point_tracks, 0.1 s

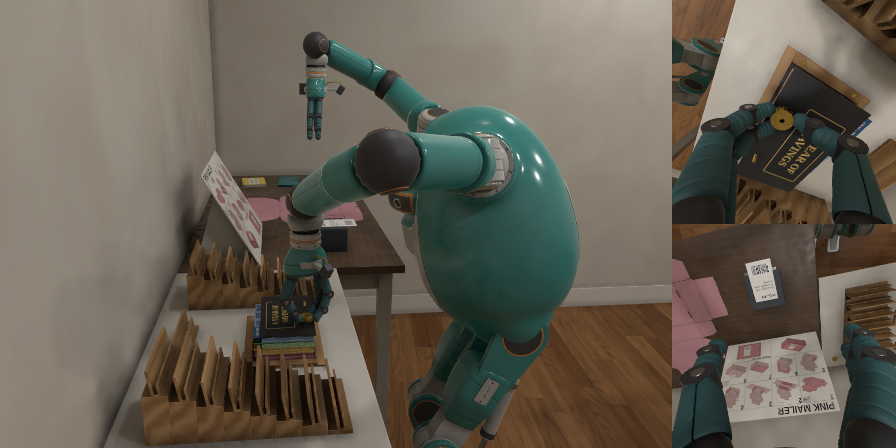R -59 -267 1650, -1 96 28, -3 28 -96, 126, tips 0 -75 146, 12 74 147, -12 74 147. L -61 181 1152, -1 96 29, -84 15 -53, 18, tips 0 18 144, 12 -18 146, -12 -17 146. Base. Camera 576, 1 -96 -28
0: (314.7, 86.9, 1.616)
1: (316.0, 126.7, 1.720)
2: (313.0, 133.3, 1.580)
3: (0.000, -0.075, 0.146)
4: (0.012, 0.074, 0.147)
5: (-0.012, 0.074, 0.147)
10: (304.6, 257.1, 1.117)
11: (296.4, 315.6, 1.142)
12: (312.8, 311.2, 1.162)
13: (0.000, 0.018, 0.144)
14: (0.012, -0.018, 0.146)
15: (-0.012, -0.017, 0.146)
base: (0.000, 0.000, 0.000)

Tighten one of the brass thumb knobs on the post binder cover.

0: (314.6, 87.1, 1.616)
1: (315.9, 127.0, 1.720)
2: (312.9, 133.6, 1.580)
10: (304.8, 256.8, 1.118)
11: (299.0, 313.4, 1.151)
12: (310.4, 312.9, 1.154)
13: (0.000, 0.009, 0.142)
14: (0.012, -0.008, 0.143)
15: (-0.012, -0.009, 0.144)
